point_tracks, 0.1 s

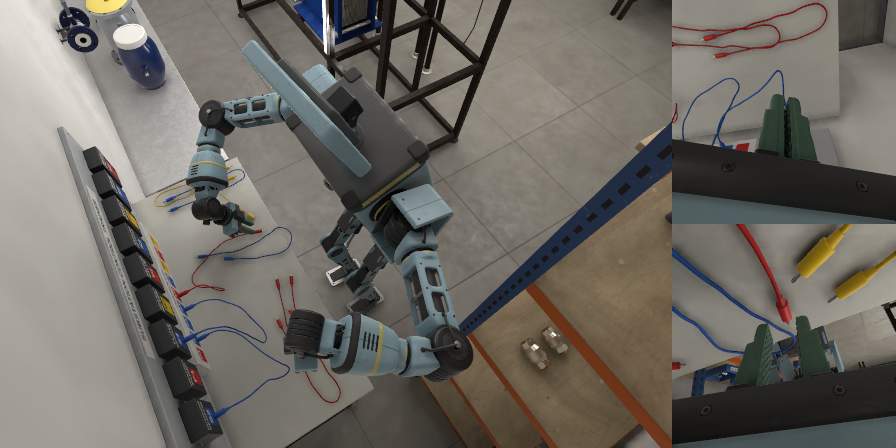R -311 13 1469, 51 30 80, -22 -86 46, 24. L -74 306 958, -7 47 88, 10 88 -47, 3. Base. Camera 2128, -1 -47 -88
0: (225.5, 216.4, 1.373)
1: (250.3, 231.9, 1.459)
2: (248.8, 221.5, 1.480)
10: (303.7, 340.7, 0.852)
11: (304.1, 356.6, 0.952)
12: (303.5, 346.8, 0.963)
base: (0.000, 0.000, 0.000)

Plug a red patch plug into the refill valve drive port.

0: (230.3, 218.3, 1.391)
1: (254.6, 233.5, 1.477)
2: (253.0, 223.2, 1.498)
10: (303.7, 340.8, 0.852)
11: (304.1, 357.4, 0.951)
12: (303.4, 346.0, 0.963)
